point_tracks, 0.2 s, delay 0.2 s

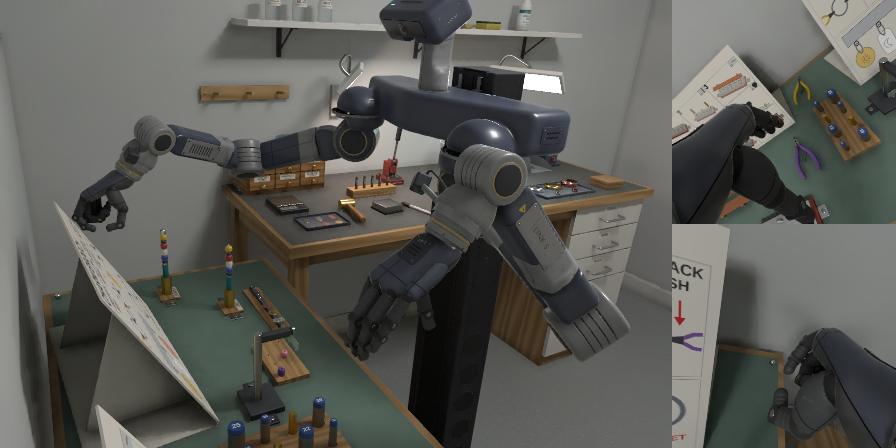R -497 20 1162, -1 99 16, -99 1 -14, 9, tips 18 30 106, 18 64 108, 7 43 74, -10 40 66, -22 39 60. L 74 140 716, -5 93 36, 88 -13 45, 96, tips 15 12 123, 21 -106 124, 4 -106 125, -13 -107 122, -28 -104 102. Base. Camera 617, 5 -93 -36
0: (97.7, 175.7, 1.143)
1: (108.0, 232.1, 1.165)
2: (93.8, 232.3, 1.160)
3: (0.018, 0.030, 0.106)
4: (0.018, 0.064, 0.108)
5: (0.007, 0.043, 0.074)
6: (-0.010, 0.040, 0.066)
7: (-0.022, 0.039, 0.060)
10: (399.8, 246.1, 0.672)
11: (427.2, 320.8, 0.742)
12: (352.8, 340.2, 0.689)
13: (0.015, 0.012, 0.123)
14: (0.021, -0.106, 0.124)
15: (0.004, -0.106, 0.125)
16: (-0.013, -0.107, 0.122)
17: (-0.028, -0.104, 0.102)
base: (0.000, 0.000, 0.000)

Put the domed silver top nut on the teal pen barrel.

0: (75.1, 205.1, 1.171)
1: (76.0, 261.5, 1.172)
2: (63.6, 260.0, 1.176)
3: (0.017, 0.030, 0.106)
4: (0.018, 0.064, 0.107)
5: (0.007, 0.044, 0.073)
6: (-0.010, 0.040, 0.065)
7: (-0.021, 0.039, 0.060)
10: (400.0, 246.3, 0.672)
11: (427.2, 321.0, 0.742)
12: (352.9, 340.2, 0.689)
